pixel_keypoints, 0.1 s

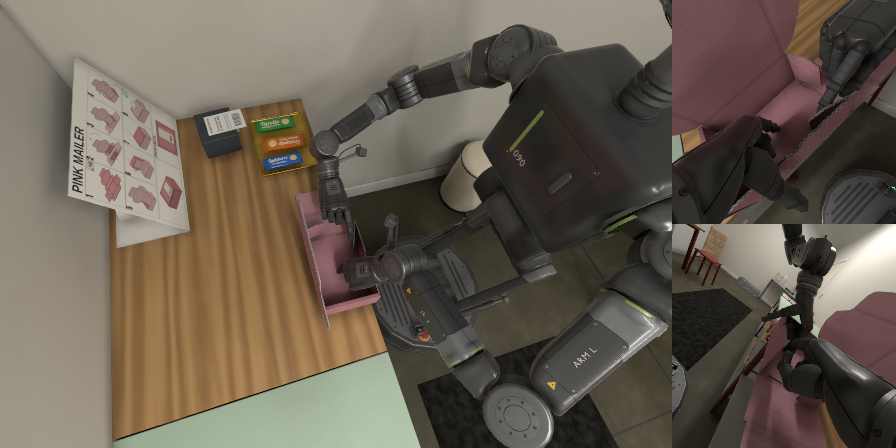R 12 -1 933, 4 75 66, 23 64 -73, 0, tips 33 78 94, 28 110 121, 6 41 64, -10 37 59, -22 37 54. L 69 125 878, 17 25 95, 99 -8 -15, 74, tips 15 12 123, 16 -110 122, 7 -44 74, -10 -40 66, -22 -39 60. Base. Camera 1665, 6 -43 -90

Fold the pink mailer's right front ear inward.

R498439498498489496500495495t500500501i501502499m500500500r500500500l500500500 L520563518542569513513573515t500499500i497526506m500500500r500500500l500500500 B500500500
